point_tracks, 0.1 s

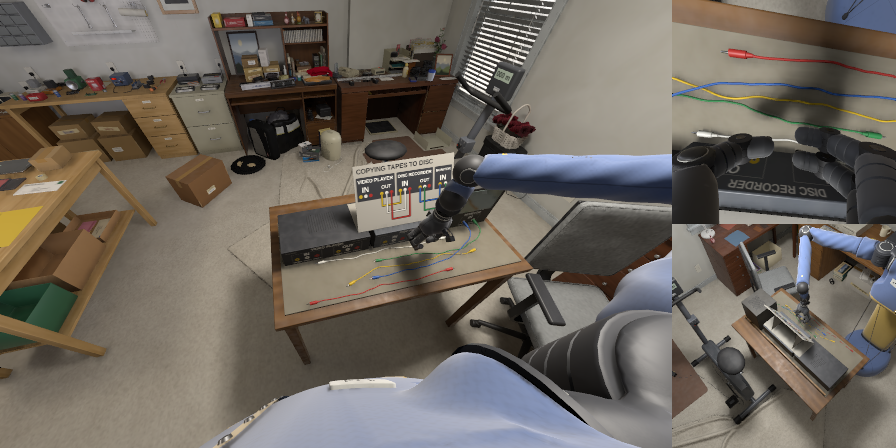R 348 76 898, -3 58 81, -95 23 -20, 22, tips 0 -23 159, 15 22 160, -15 21 160. Base. Camera 812, -1 -66 -75
0: (433.6, 224.7, 0.800)
1: (426.5, 240.7, 0.902)
2: (417.3, 243.2, 0.894)
3: (0.000, -0.023, 0.159)
4: (0.015, 0.022, 0.160)
5: (-0.015, 0.021, 0.160)
base: (0.000, 0.000, 0.000)

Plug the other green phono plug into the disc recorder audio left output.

0: (418.1, 227.1, 0.794)
1: (412.9, 243.6, 0.894)
2: (403.7, 246.3, 0.885)
4: (0.015, 0.021, 0.160)
